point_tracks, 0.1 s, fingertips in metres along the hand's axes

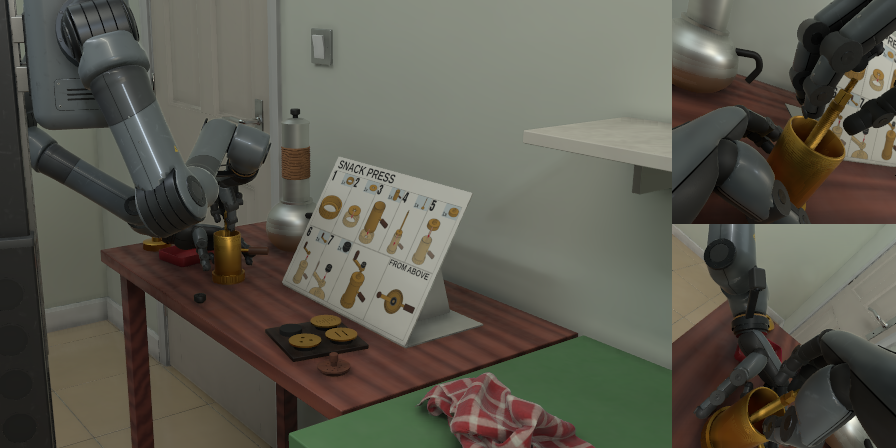R -232 -9 1854, 0 91 43, -49 -37 79, 34, tips 17 22 123, 26 72 124, 6 73 125, -13 40 66. L -232 78 1884, 54 64 -55, -79 16 -59, 90, tips 17 6 124, 28 -100 125, 6 -100 125, -13 -41 66. Base. Camera 616, 0 -96 -27
0: (221.9, 165.5, 1.803)
1: (230.2, 223.5, 1.832)
2: (220.0, 214.0, 1.875)
3 thumb: (0.017, 0.022, 0.123)
4 index: (0.026, 0.072, 0.124)
5 middle: (0.006, 0.073, 0.125)
6 ring: (-0.013, 0.040, 0.066)
10: (201.1, 223.5, 1.950)
11: (203.9, 264.2, 1.851)
12: (248.4, 254.7, 1.916)
13 thumb: (0.017, 0.006, 0.124)
14 index: (0.028, -0.100, 0.125)
15 middle: (0.006, -0.100, 0.125)
16 ring: (-0.013, -0.041, 0.066)
base: (0.000, 0.000, 0.000)

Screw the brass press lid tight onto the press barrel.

0: (221.5, 155.4, 1.796)
1: (229.8, 213.8, 1.826)
2: (219.6, 204.4, 1.869)
4 index: (0.025, 0.072, 0.124)
10: (201.1, 223.5, 1.950)
11: (204.0, 264.2, 1.851)
12: (248.4, 254.7, 1.916)
14 index: (0.029, -0.100, 0.125)
16 ring: (-0.013, -0.041, 0.067)
